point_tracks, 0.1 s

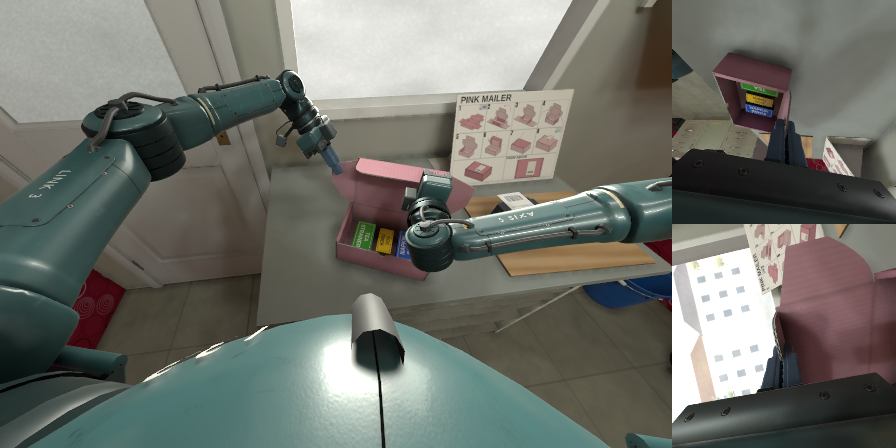R 198 -99 487, 28 -63 72, -4 74 67, 2. L 5 -146 589, 53 68 51, 28 -70 65, 2. Base. Head 7 49. Camera 533, 0 -66 -75
0: (427.1, 210.0, 0.400)
1: (427.5, 172.8, 0.479)
2: (424.4, 181.6, 0.494)
10: (310.2, 126.5, 0.528)
11: (338.2, 165.2, 0.596)
12: (335.9, 169.7, 0.582)
base: (0.000, 0.000, 0.000)
head: (0.130, 0.849)

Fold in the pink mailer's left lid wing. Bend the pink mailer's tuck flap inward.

0: (423.5, 220.1, 0.418)
1: (426.4, 176.2, 0.484)
2: (423.7, 183.4, 0.500)
10: (310.0, 126.3, 0.529)
11: (337.8, 165.2, 0.596)
12: (335.7, 169.4, 0.583)
head: (0.132, 0.849)
